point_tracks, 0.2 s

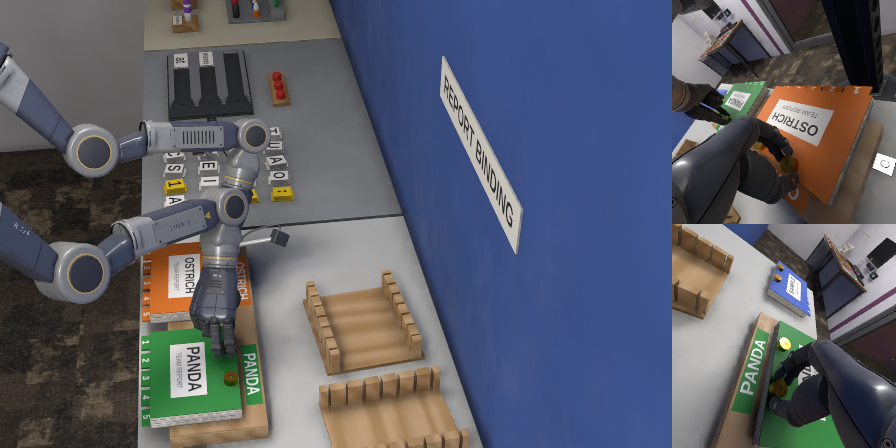R -188 205 1788, 1 81 58, -10 58 -81, 23, tips 15 28 124, 24 66 126, 6 66 126, -10 43 56, -22 42 51. L -222 57 1998, 2 82 58, 43 -53 73, 22, tips 17 -29 124, 24 -66 125, 6 -65 125, -10 -43 56, -22 -42 51. Base. Camera 2135, 0 -81 -58
0: (221.6, 287.6, 1.718)
1: (228.8, 333.1, 1.805)
2: (224.2, 349.6, 1.771)
3: (0.015, 0.028, 0.124)
4: (0.024, 0.066, 0.126)
5: (0.006, 0.066, 0.126)
6: (-0.010, 0.043, 0.056)
7: (-0.022, 0.042, 0.051)
10: (215.5, 201.1, 1.928)
11: (226.2, 246.5, 2.013)
12: (215.2, 258.2, 1.983)
13: (0.017, -0.029, 0.124)
14: (0.024, -0.066, 0.125)
15: (0.006, -0.065, 0.125)
16: (-0.010, -0.043, 0.056)
17: (-0.022, -0.042, 0.051)
base: (0.000, 0.000, 0.000)

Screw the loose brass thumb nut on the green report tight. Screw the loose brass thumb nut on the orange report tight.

0: (221.7, 286.9, 1.718)
1: (223.6, 331.6, 1.807)
2: (229.4, 349.8, 1.769)
3: (0.015, 0.025, 0.125)
4: (0.024, 0.069, 0.126)
5: (0.006, 0.070, 0.126)
6: (-0.010, 0.044, 0.055)
7: (-0.021, 0.041, 0.051)
10: (215.6, 199.9, 1.930)
11: (221.7, 244.2, 2.018)
12: (218.4, 258.4, 1.980)
13: (0.017, -0.027, 0.124)
14: (0.023, -0.067, 0.125)
15: (0.006, -0.067, 0.125)
16: (-0.011, -0.043, 0.056)
17: (-0.021, -0.041, 0.051)
